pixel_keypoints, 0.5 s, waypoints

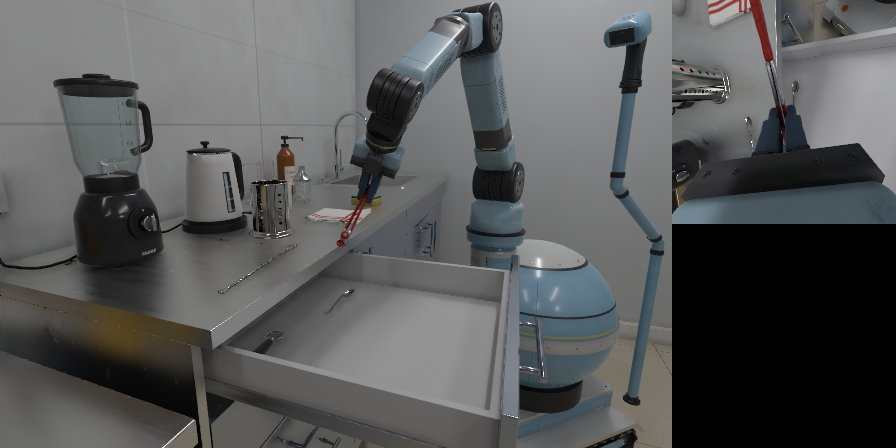R 66 -64 866, -18 74 64, 92 36 -15, 11. Camera 407, -2 -97 -23

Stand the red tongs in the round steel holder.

R495332504470382520480386535
